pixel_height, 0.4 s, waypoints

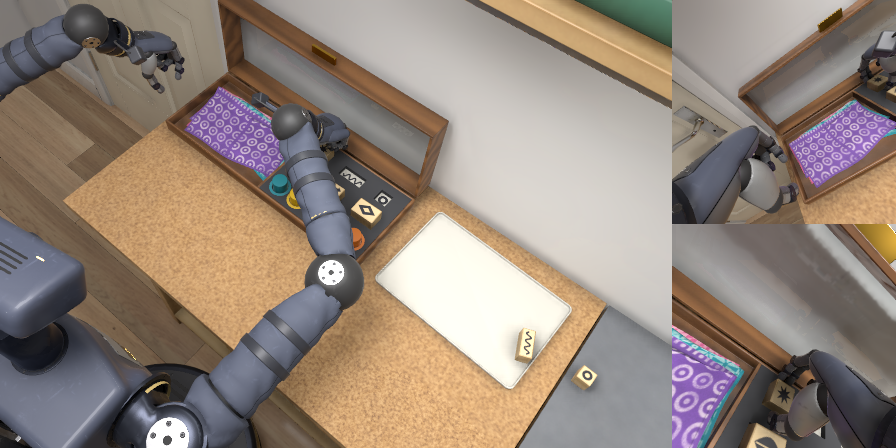R -8 1028 788, 0 100 0, 64 0 77, 44, tips 15 17 124, 23 77 125, 6 76 125, -10 40 65, -21 39 59. L -327 913 874, 7 100 -5, -64 0 -77, 19, tips 15 -23 124, 15 -70 126, 6 -43 74, -10 -41 66, -21 -39 60. Base. Camera 1081, 2 86 51, 100 -2 0

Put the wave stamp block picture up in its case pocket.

R322146065500501500492t500505499i500499500m500498499r500501501l499500499 L168080168500500500499t500499500i500500500m500500500r500500500l500500500 B500500500
